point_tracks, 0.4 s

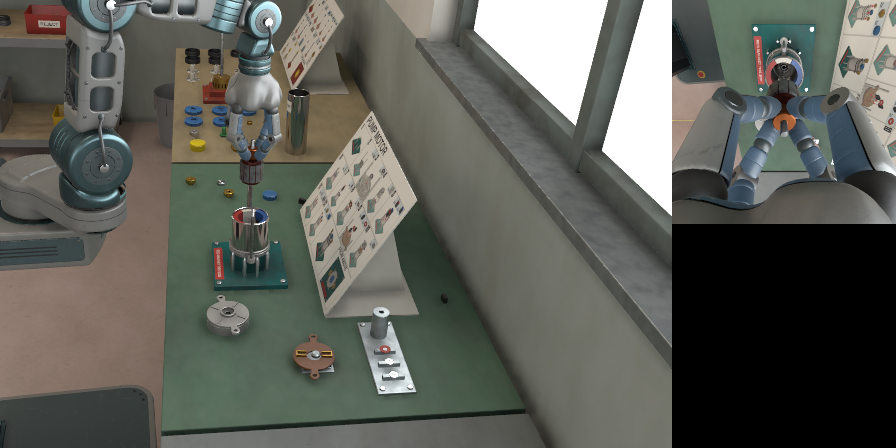R -163 -147 1502, -8 86 50, 81 35 -47, 16, tips 0 -17 156, 17 0 157, 0 18 157, -18 0 157. Base. Camera 919, 8 -86 -50
0: (253.0, 89.6, 1.442)
1: (244.3, 145.1, 1.510)
2: (258.5, 150.7, 1.493)
3: (0.000, -0.017, 0.156)
4: (0.017, 0.000, 0.157)
5: (0.000, 0.018, 0.157)
6: (-0.018, 0.000, 0.157)
base: (0.000, 0.000, 0.000)

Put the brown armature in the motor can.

0: (253.1, 114.1, 1.465)
1: (247.3, 168.7, 1.530)
2: (255.7, 172.2, 1.519)
3: (0.000, 0.012, 0.135)
4: (-0.027, 0.001, 0.119)
5: (-0.001, -0.029, 0.116)
6: (0.028, 0.001, 0.118)
